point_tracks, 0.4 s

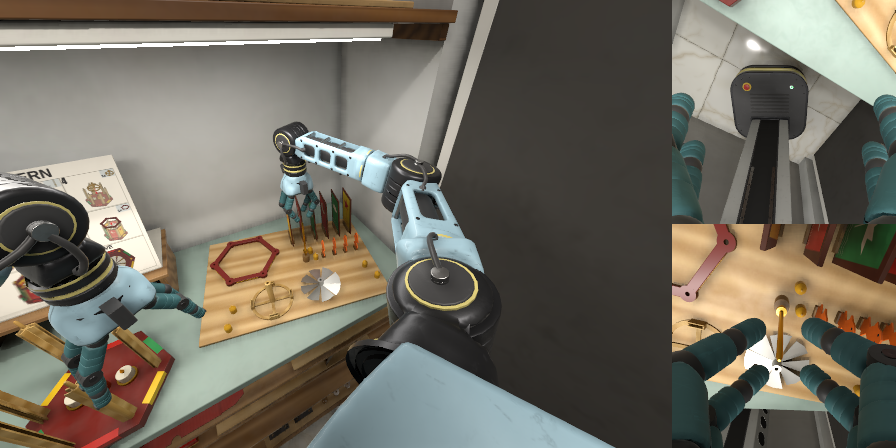R -107 -34 719, 0 77 63, 84 -34 43, 22, tips 19 -19 131, 19 19 131, -19 19 131, -19 -19 131. L -264 166 340, 0 77 63, 50 -55 67, 112, tips 19 66 131, 19 -66 131, -19 -66 131, -19 66 131. Base. Head -60 39. Camera 1428, 0 -77 -63
0: (295.1, 175.5, 0.643)
1: (292.7, 214.0, 0.710)
2: (305.4, 209.5, 0.728)
3: (0.019, -0.019, 0.131)
4: (0.019, 0.019, 0.131)
5: (-0.019, 0.019, 0.131)
6: (-0.019, -0.019, 0.131)
10: (93.1, 289.8, 0.264)
11: (189.5, 304.9, 0.384)
12: (91.9, 388.1, 0.295)
13: (0.019, 0.066, 0.131)
14: (0.019, -0.066, 0.131)
15: (-0.019, -0.066, 0.131)
16: (-0.019, 0.066, 0.131)
base: (0.000, 0.000, 0.000)
head: (-1.044, 0.684)

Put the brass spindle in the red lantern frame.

0: (294.3, 182.4, 0.655)
1: (292.0, 219.7, 0.722)
2: (304.6, 215.1, 0.740)
4: (0.019, 0.019, 0.132)
6: (-0.019, -0.019, 0.132)
10: (92.6, 290.0, 0.264)
11: (189.3, 304.9, 0.384)
12: (91.6, 388.2, 0.296)
head: (-1.041, 0.685)
